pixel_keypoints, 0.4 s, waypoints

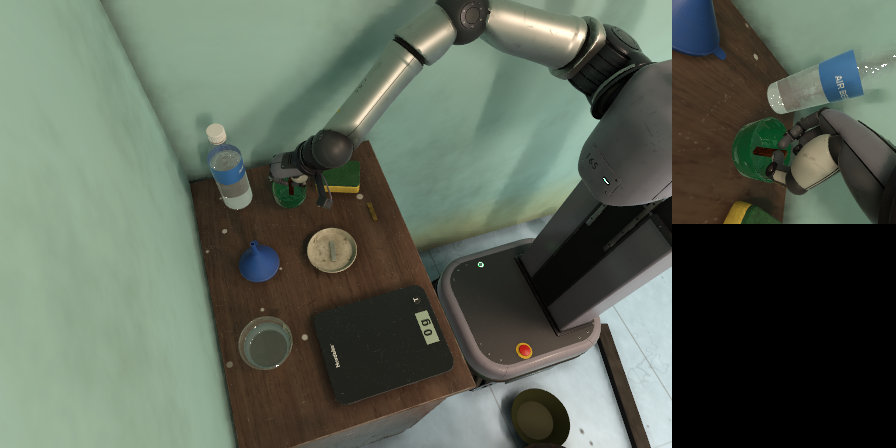R -95 -84 977, 5 28 96, -99 -15 9, 0, tips 15 29 91, 15 47 92, 5 37 57, -8 35 51. Camera 857, 0 -49 -87

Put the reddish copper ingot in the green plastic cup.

R445408508457443507451440507t500502499i500497499m500501499r500500499
